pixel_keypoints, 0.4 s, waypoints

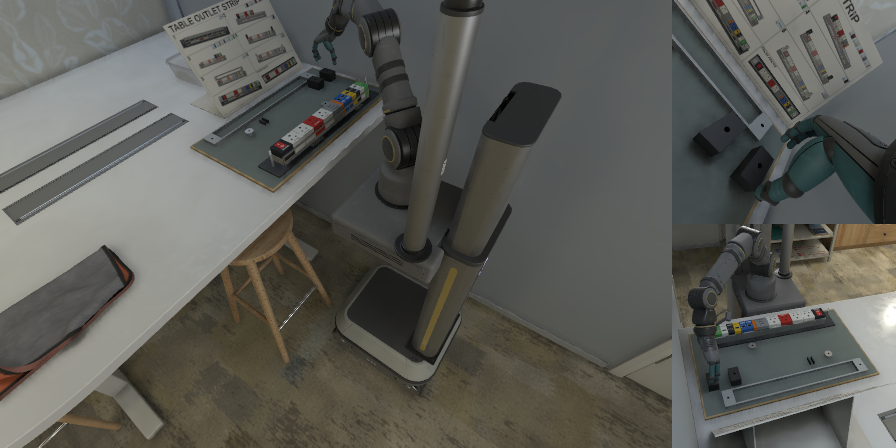R -37 -592 1179, 14 56 82, -80 -42 43, 63, tips 12 1 104, 18 77 105, 3 77 105. Base. Camera 1607, -6 -64 -77

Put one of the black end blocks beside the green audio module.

R484223530498275531483269526t500500500i500501500 B500500500
